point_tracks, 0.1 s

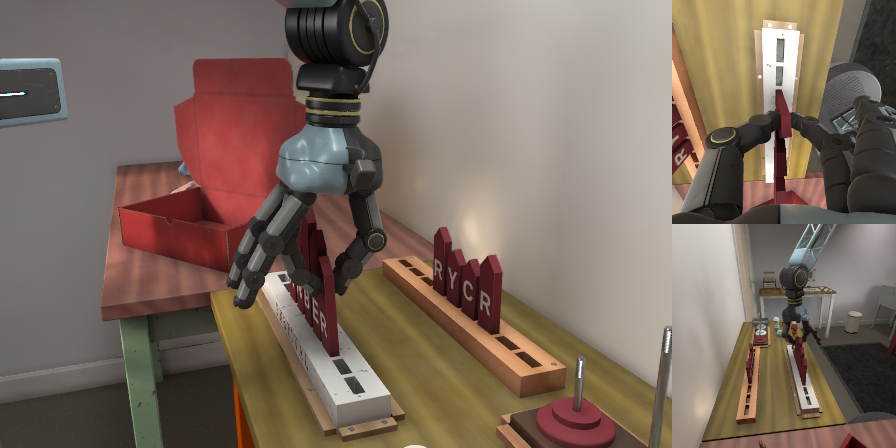R -12 61 713, -5 97 25, -95 3 -31, 5, tips 0 -16 175, 30 99 175, 0 12 178, -30 97 176. Base. Camera 385, -3 -96 -28
0: (329.0, 173.6, 0.683)
1: (334.3, 275.4, 0.717)
2: (314.0, 276.7, 0.709)
3: (0.000, -0.016, 0.175)
4: (0.030, 0.099, 0.175)
5: (0.000, 0.012, 0.178)
6: (-0.030, 0.097, 0.176)
base: (0.000, 0.000, 0.000)

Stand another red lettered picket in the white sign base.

0: (328.9, 173.0, 0.683)
1: (332.2, 275.0, 0.716)
2: (315.6, 276.0, 0.710)
3: (0.000, -0.006, 0.171)
4: (0.030, 0.098, 0.175)
5: (0.000, -0.004, 0.170)
6: (-0.030, 0.096, 0.176)
